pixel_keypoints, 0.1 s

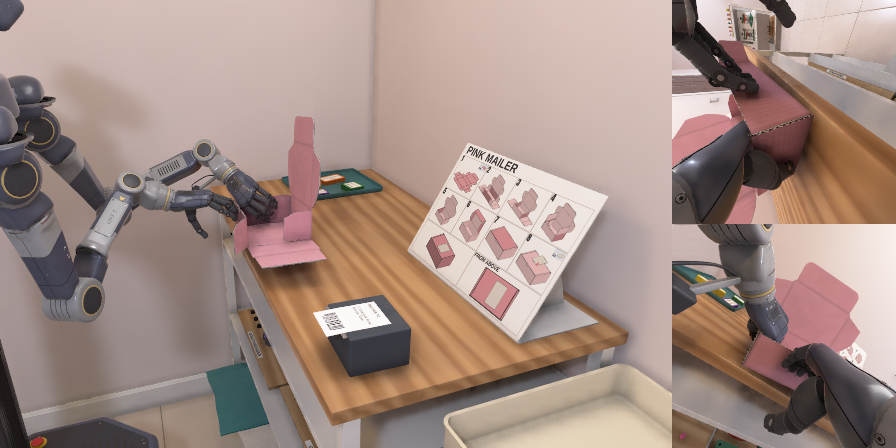R -306 0 1388, 48 74 47, 82 -57 6, 73, tips 15 3 124, 21 91 126, 4 91 125, -13 91 122, -27 93 108. L -194 -29 1498, 70 52 49, -28 -43 86, 3, tips 18 -43 123, 23 -63 126, 2 -59 122, -18 -60 120, -29 -63 109. Base. Camera 1419, 0 -93 -38

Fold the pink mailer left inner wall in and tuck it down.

R356445500367516500399482501t500500500i500500500m499502500r500500500l500500500 L398454503431488499431491504t500497499i500501499m499499500r500500500l500500500 B500500500
